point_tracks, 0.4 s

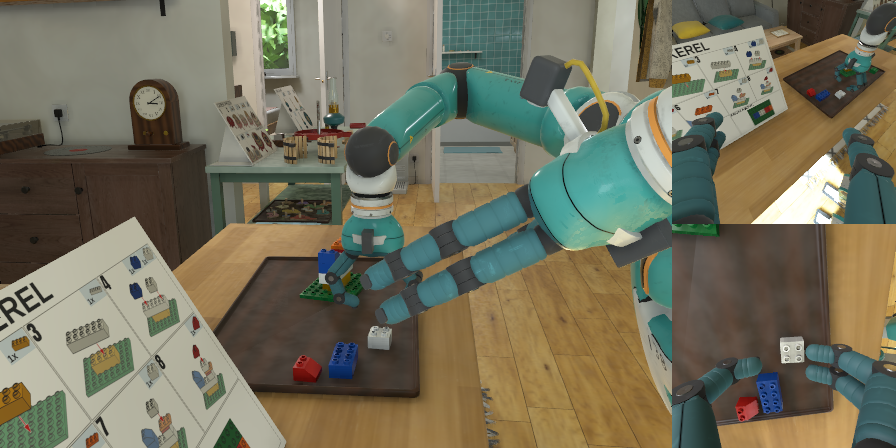R 56 126 901, 3 96 28, 97 4 -24, 42, tips 0 -30 130, 12 29 130, -12 29 131. L 89 28 420, -54 41 74, 74 -18 64, 126, tips 0 75 145, 12 -74 147, -12 -74 147. Base. Camera 423, -3 -96 -27
0: (371.5, 230.5, 0.868)
1: (352.2, 306.2, 0.909)
2: (393.4, 309.1, 0.894)
3: (0.000, -0.030, 0.130)
4: (0.012, 0.029, 0.130)
5: (-0.012, 0.029, 0.131)
10: (614.4, 183.4, 0.332)
11: (520.0, 241.4, 0.467)
12: (390.7, 289.5, 0.373)
13: (0.000, 0.075, 0.145)
14: (0.012, -0.074, 0.147)
15: (-0.012, -0.074, 0.147)
base: (0.000, 0.000, 0.000)

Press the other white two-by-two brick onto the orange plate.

0: (373.5, 241.1, 0.862)
1: (353.7, 317.0, 0.902)
2: (395.7, 320.0, 0.888)
3: (0.000, -0.031, 0.130)
10: (614.6, 183.5, 0.332)
11: (520.1, 241.3, 0.467)
12: (390.8, 289.4, 0.373)
